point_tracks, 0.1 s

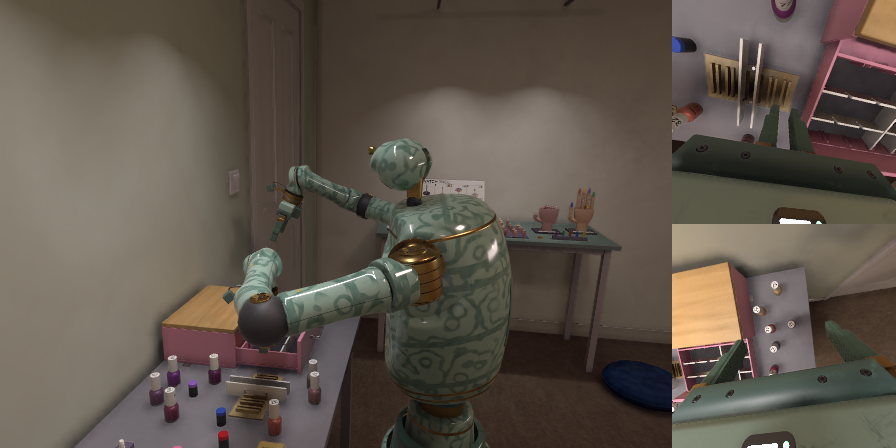R -199 31 1539, -40 89 24, 10 -22 97, 110. L -177 304 1122, -1 97 24, 17 -23 96, 15. Base. Camera 661, 1 -97 -23
0: (289.8, 200.7, 1.510)
1: (272.4, 236.9, 1.476)
2: (280.8, 227.7, 1.602)
10: (262.8, 299.9, 1.093)
11: (266.3, 341.3, 1.139)
12: (261.8, 348.1, 1.105)
base: (0.000, 0.000, 0.000)

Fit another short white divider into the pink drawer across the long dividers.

0: (289.8, 200.7, 1.510)
1: (272.4, 237.0, 1.476)
2: (280.8, 227.7, 1.602)
10: (258.5, 309.7, 1.060)
11: (262.3, 352.0, 1.104)
12: (257.5, 359.4, 1.071)
